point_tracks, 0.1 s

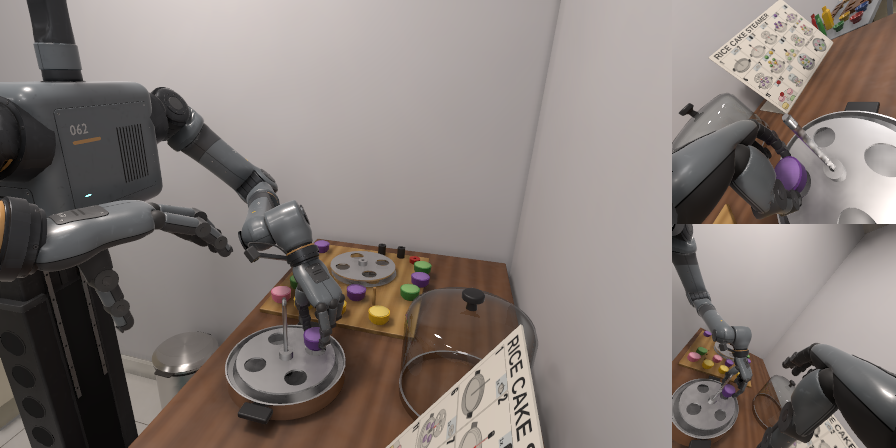R -186 59 440, 34 68 65, 61 -68 41, 96, tips 17 -13 122, 29 106 123, 6 107 125, -18 107 121. L -36 209 764, 0 94 35, -66 -26 70, 27, tips 16 -16 124, 26 -74 125, 6 -45 64, -14 -42 57. Base. Camera 544, 1 -94 -35
0: (85.1, 197.1, 0.362)
1: (122.7, 317.4, 0.416)
2: (205.0, 239.3, 0.463)
3: (0.017, -0.013, 0.122)
4: (0.029, 0.106, 0.123)
5: (0.006, 0.107, 0.125)
6: (-0.018, 0.107, 0.121)
10: (315.0, 276.7, 0.722)
11: (308.4, 327.1, 0.781)
12: (323.9, 338.4, 0.748)
13: (0.016, -0.016, 0.124)
14: (0.026, -0.074, 0.125)
15: (0.006, -0.045, 0.064)
16: (-0.014, -0.042, 0.057)
base: (0.000, 0.000, 0.000)

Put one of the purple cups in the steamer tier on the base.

0: (85.2, 197.0, 0.362)
1: (122.7, 317.3, 0.416)
2: (205.0, 239.2, 0.464)
10: (314.5, 277.6, 0.723)
11: (310.3, 329.7, 0.776)
12: (320.8, 337.4, 0.753)
13: (0.018, -0.026, 0.122)
14: (0.025, -0.063, 0.123)
15: (0.006, -0.045, 0.063)
16: (-0.013, -0.042, 0.058)
